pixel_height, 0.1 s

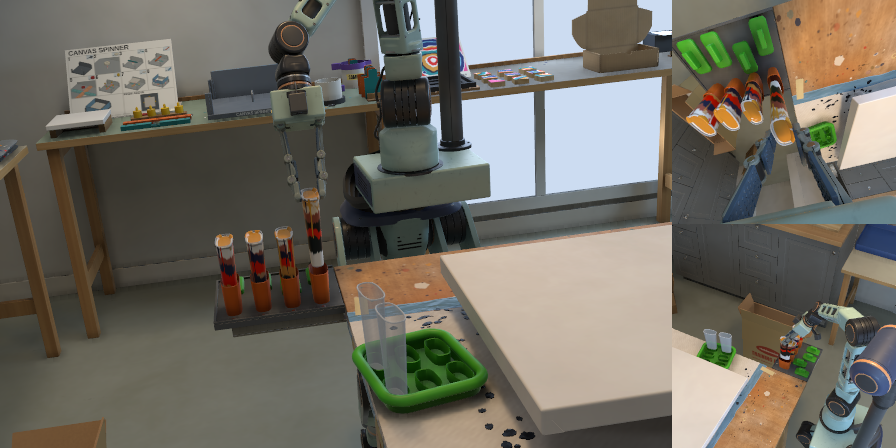R -89 416 1398, 6 86 -50, 99 0 12, 30. Base. Camera 632, -3 33 94, 100 10 0

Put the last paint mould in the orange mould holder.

R310198195500500500497 B500500500
